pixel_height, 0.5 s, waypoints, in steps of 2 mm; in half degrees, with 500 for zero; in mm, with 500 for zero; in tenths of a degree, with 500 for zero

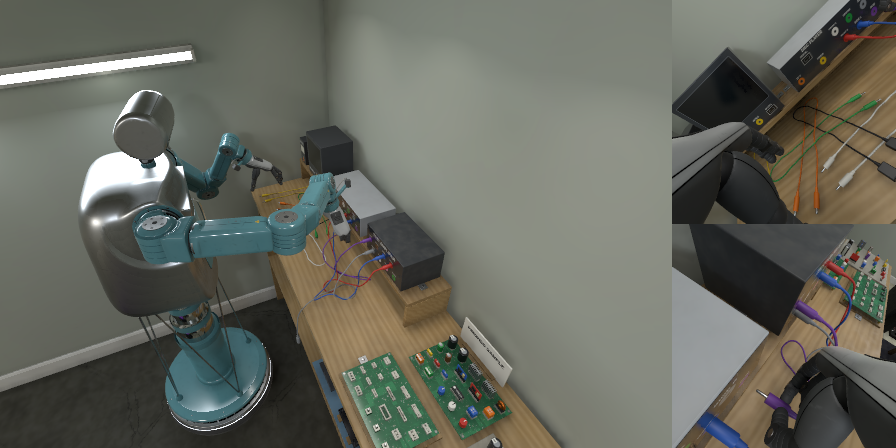R -8 802 945, 3 89 46, 36 42 -84, 1, tips 18 35 106, 19 56 107, 6 45 62. L -314 757 1217, 0 100 0, -92 0 -40, 96, tips 15 12 123, 21 -106 124, 4 -106 125. Base. Camera 1743, -2 62 78, 100 4 0

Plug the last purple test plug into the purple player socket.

R347232471499503504499t501508496i502491494m500500500 L266184493
